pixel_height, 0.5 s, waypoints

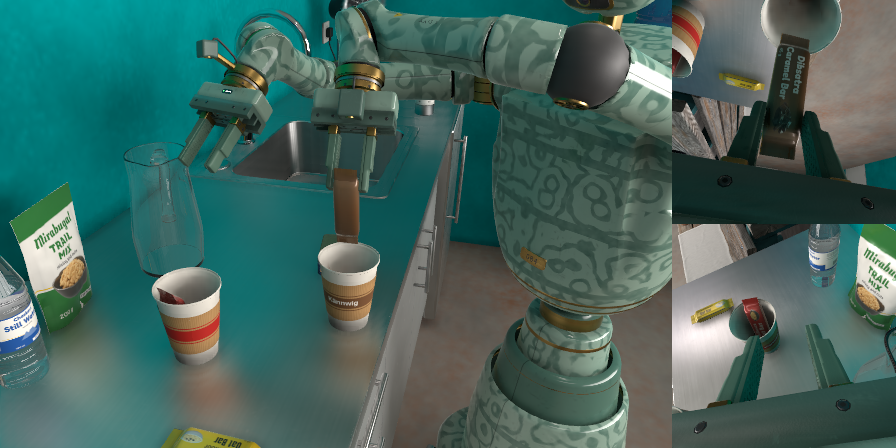R -196 288 748, -41 60 -69, -86 -1 50, 40. L 15 294 680, -11 82 -56, 98 -1 -21, 33. Camera 526, 0 46 89, 100 0 0

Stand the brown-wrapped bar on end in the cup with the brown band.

R199158238 L347220172497500501494
